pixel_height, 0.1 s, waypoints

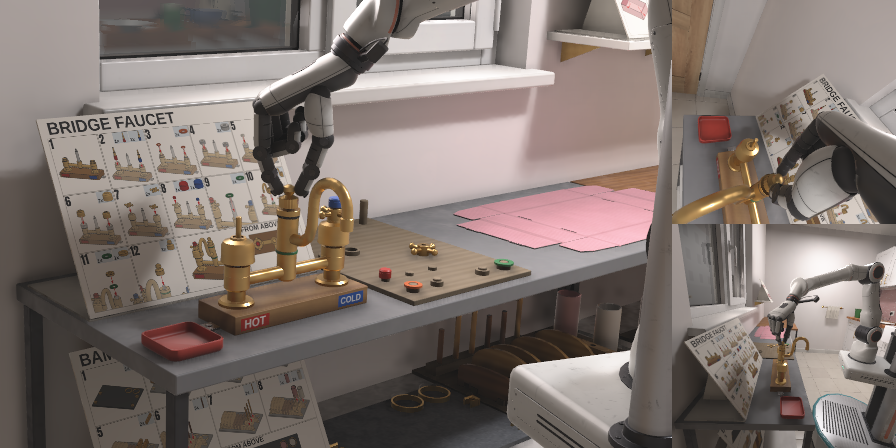R -51 365 1575, 0 100 -1, -100 0 7, 3, tips 21 49 177, 22 83 178, 9 63 92, -14 59 81, -31 59 73. Base. Camera 559, 1 26 97, 100 -4 0

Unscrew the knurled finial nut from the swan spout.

R288181194500500500497t500502499i500499499m500501500r500500500l501500500 B500500500
